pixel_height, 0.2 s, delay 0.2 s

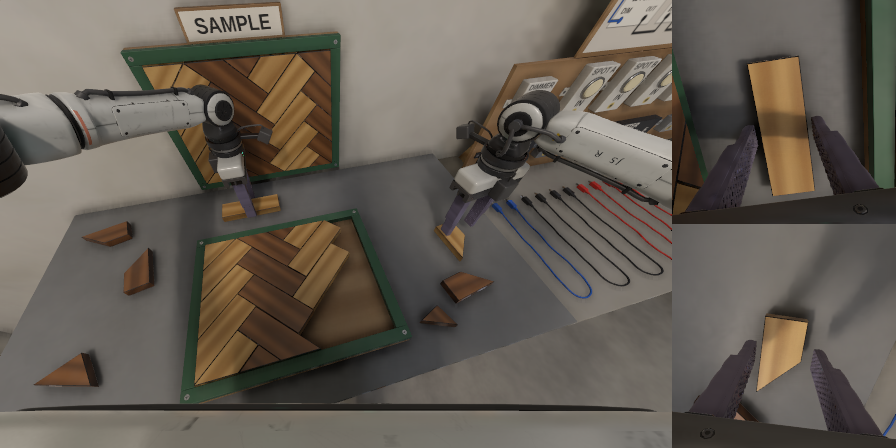R 288 443 351, 0 100 -1, 92 0 39, 59. L -229 471 445, 0 100 0, 27 0 -96, 59. Base. Head 0 52. Camera 498, 0 78 62, 100 0 0

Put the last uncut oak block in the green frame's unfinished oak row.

R458223056 L249202029500500500480 B500500500 E500500
